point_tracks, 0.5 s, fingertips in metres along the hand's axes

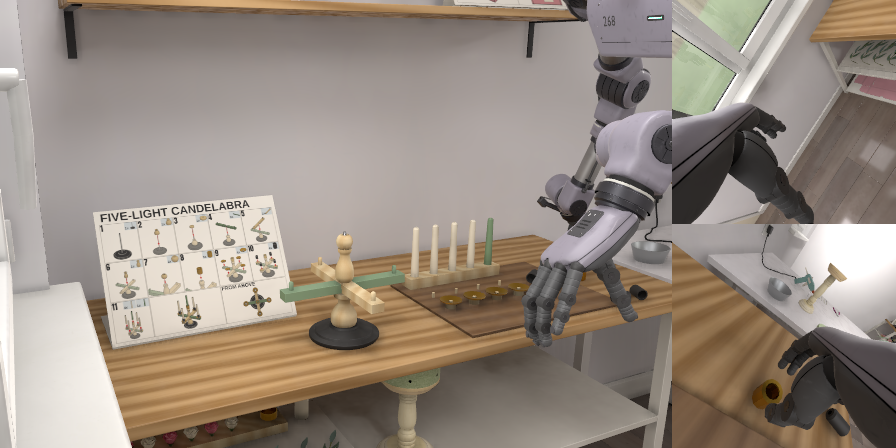R 674 87 1813, 0 96 26, 90 -12 42, 50, tips 15 14 124, 23 79 126, 5 79 125, -11 40 66, -27 37 59. L 294 116 788, 17 98 12, 98 -18 9, 96, tips 15 12 123, 26 -105 124, 5 -106 125, -16 -106 122, -40 -102 103. Base. Camera 618, 0 -97 -26
0: (584.6, 212.4, 1.782)
1: (570.7, 256.5, 1.798)
2: (589.8, 253.0, 1.828)
3 thumb: (0.015, 0.014, 0.124)
4 index: (0.023, 0.079, 0.126)
5 middle: (0.005, 0.079, 0.125)
6 ring: (-0.011, 0.040, 0.066)
7 little: (-0.027, 0.037, 0.059)
10: (568.3, 222.2, 0.774)
11: (626.9, 311.2, 0.793)
12: (534.9, 330.1, 0.783)
13 thumb: (0.015, 0.012, 0.123)
14 index: (0.026, -0.105, 0.124)
15 middle: (0.005, -0.106, 0.125)
16 ring: (-0.016, -0.106, 0.122)
17 little: (-0.040, -0.102, 0.103)
base: (0.000, 0.000, 0.000)

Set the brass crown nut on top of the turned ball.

0: (583.5, 225.2, 1.789)
1: (570.9, 268.5, 1.809)
2: (586.5, 265.7, 1.833)
3 thumb: (0.015, 0.022, 0.124)
4 index: (0.022, 0.072, 0.126)
5 middle: (0.005, 0.072, 0.125)
10: (568.2, 222.2, 0.773)
11: (626.9, 311.2, 0.793)
12: (534.8, 330.1, 0.783)
